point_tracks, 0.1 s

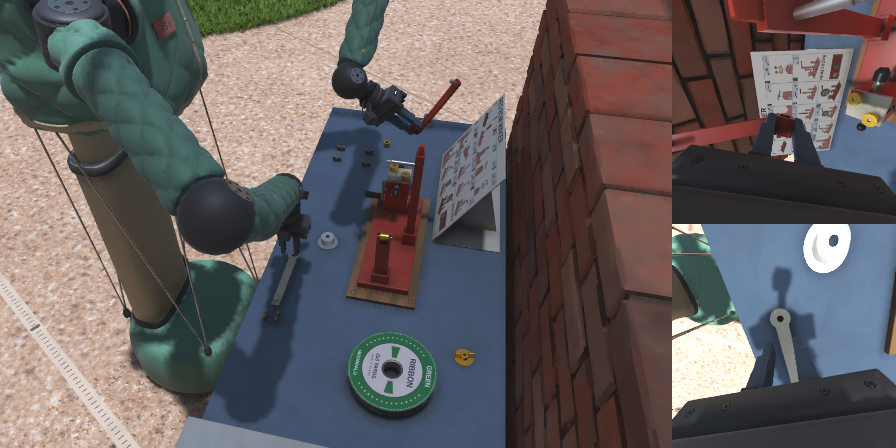R -124 68 1460, 0 72 70, 98 16 -16, 25. L 201 -251 1399, 80 48 36, -53 29 80, 23. Base. Camera 1131, 0 -72 -70
0: (286.3, 216.1, 1.376)
1: (281.0, 246.9, 1.464)
2: (297.1, 249.6, 1.456)
10: (376.5, 100.0, 1.356)
11: (407.3, 129.4, 1.416)
12: (417.9, 122.2, 1.382)
base: (0.000, 0.000, 0.000)

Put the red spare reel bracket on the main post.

0: (286.1, 216.6, 1.375)
1: (280.8, 247.4, 1.463)
2: (297.0, 250.1, 1.456)
10: (375.4, 100.8, 1.334)
11: (411.3, 127.2, 1.381)
12: (415.7, 124.6, 1.363)
